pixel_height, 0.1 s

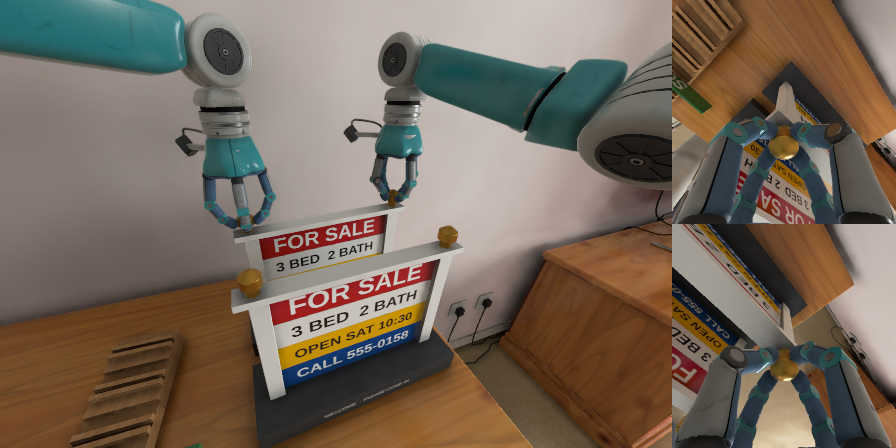R 110 174 441, 0 100 -1, 90 0 44, 21, tips 0 -16 123, 17 0 123, 0 18 123, -18 0 122. L -144 177 338, 0 100 -1, -38 0 93, 21, tips 0 17 122, 17 0 123, 0 -17 122, -17 0 122. Base. Head -12 29. Camera 440, 0 48 88, 100 0 0

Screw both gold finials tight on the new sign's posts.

R392193265500554500485t500511494i484500491m500483491r515500493 L245218264500555500485t500490495i483500492m500515492r517500491 B500500500
